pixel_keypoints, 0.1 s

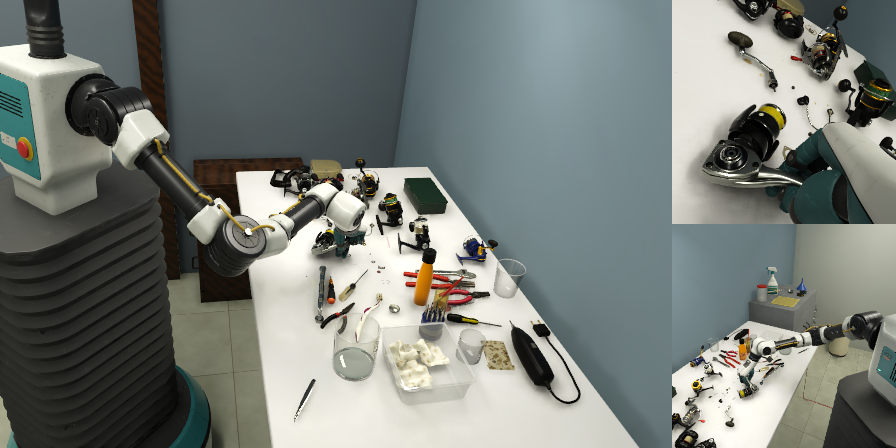R 13 78 1509, -11 84 54, 23 -50 83, 0, tips 15 54 118, 23 46 124, 5 39 118, -10 43 56, -22 42 51. Camera 877, 8 -85 -53

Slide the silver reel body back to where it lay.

R509485500503545500505539500t503512494i497490496m500497499r499499500l500500500
